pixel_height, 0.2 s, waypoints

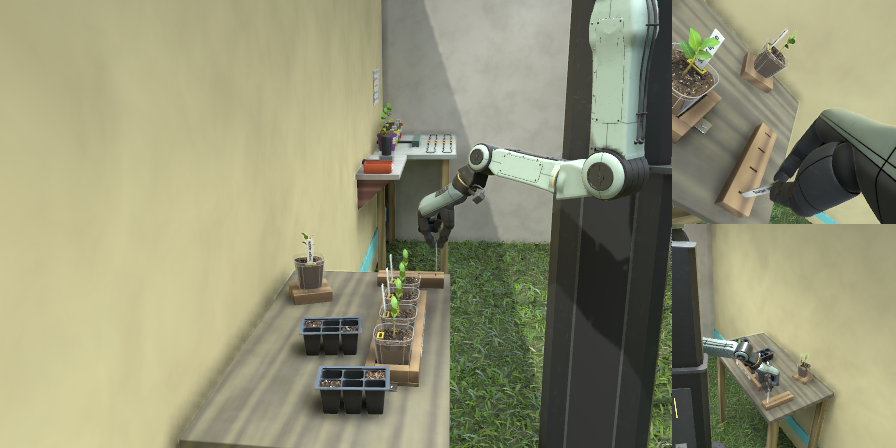R 247 512 1611, 6 97 22, -96 -1 27, 0, tips 19 47 149, 22 65 150, 8 53 88, -14 49 78. Base. Camera 633, -1 27 96, 100 3 0

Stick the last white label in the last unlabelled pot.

R436224169500500500500t500504499i500496499m500500497r500500498 B500500500
